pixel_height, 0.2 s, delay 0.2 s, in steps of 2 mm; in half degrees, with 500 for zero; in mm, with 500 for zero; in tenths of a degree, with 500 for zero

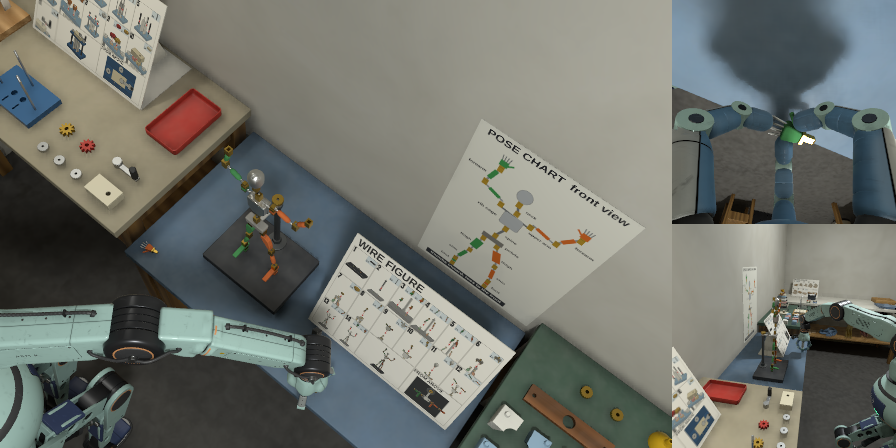R 68 1504 322, -1 100 0, 76 0 -65, 21, tips 0 -20 132, 16 9 131, -15 9 131. Base. Camera 2192, 8 89 44, 100 -9 0

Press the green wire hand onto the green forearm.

R301365368512506500485t500507497i490495494m509495494 B500500500
